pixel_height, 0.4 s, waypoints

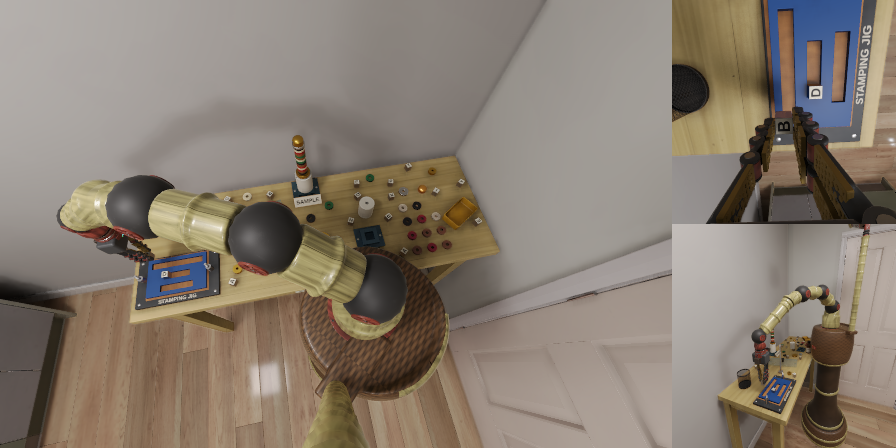R -654 937 334, 2 100 -1, 19 -1 -98, 21. Camera 1067, 1 90 43, 100 -1 0

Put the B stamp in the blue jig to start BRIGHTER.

R145260094500500501492
